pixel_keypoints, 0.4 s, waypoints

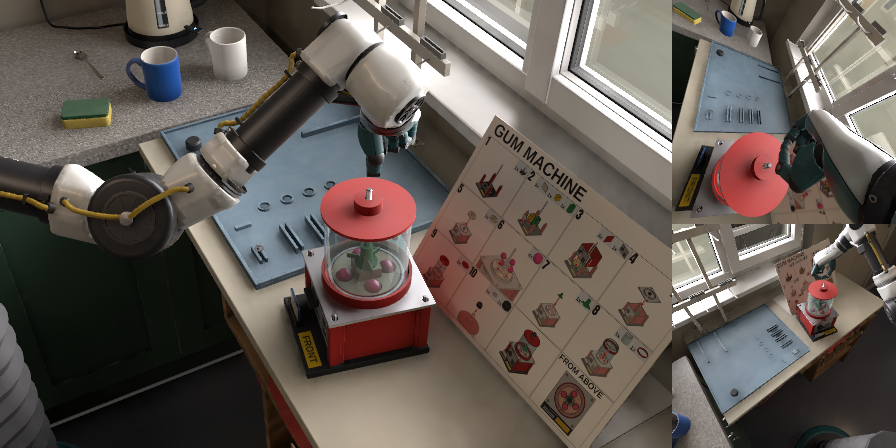R 51 -75 1104, -1 75 67, 8 -66 74, 0, tips 17 40 106, 19 51 108, 7 43 69, -10 41 61, -21 40 56. Base. Camera 969, 0 -75 -66

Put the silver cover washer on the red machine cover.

R522291513520411511521394514t500490500i498513500m500500502r500499505l500500500 B500500500
